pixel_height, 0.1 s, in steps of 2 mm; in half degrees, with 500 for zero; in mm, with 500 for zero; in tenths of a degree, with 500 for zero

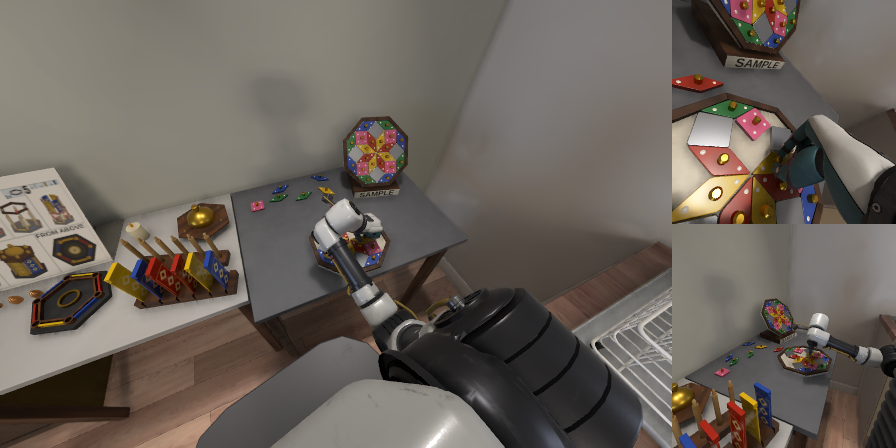R 108 616 465, 2 100 2, 79 -3 62, 2, tips 15 33 124, 16 55 126, 7 43 71, -10 40 63, -21 39 57. Base. Camera 1433, 2 76 65, 100 -2 0

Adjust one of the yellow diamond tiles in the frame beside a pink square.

R362235409500500500498t501509497i501491497m500500497r500500498l500500498 B500500500
